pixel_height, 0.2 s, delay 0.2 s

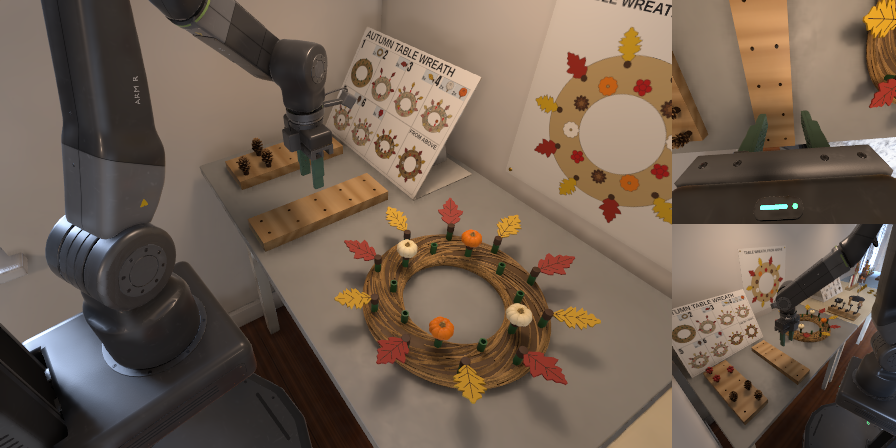R -66 483 677, 1 100 0, 52 -1 -86, 45. Base. Camera 618, -2 67 74, 100 3 0

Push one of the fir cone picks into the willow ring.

R277156134500500501500 B500500500
